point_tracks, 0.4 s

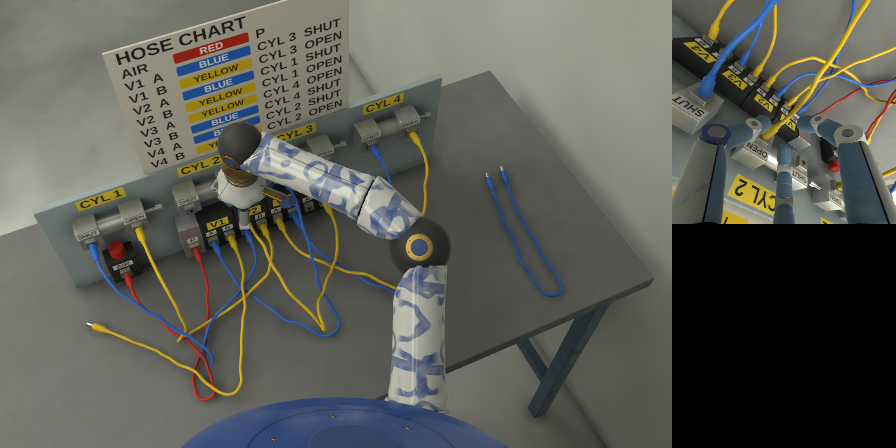R -176 -33 1441, -10 37 93, -81 52 -29, 35, tips 0 -26 146, 22 13 147, -22 13 147. Base. Camera 1387, -1 -57 -82
0: (241.1, 178.8, 1.330)
1: (254.5, 198.0, 1.449)
2: (229.9, 212.9, 1.433)
3: (0.000, -0.026, 0.146)
4: (0.022, 0.013, 0.147)
5: (-0.022, 0.013, 0.147)
base: (0.000, 0.000, 0.000)

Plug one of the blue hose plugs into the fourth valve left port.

0: (242.0, 178.5, 1.331)
1: (255.2, 197.7, 1.450)
2: (230.6, 212.6, 1.434)
4: (0.022, 0.014, 0.146)
base: (-0.001, -0.059, 0.000)
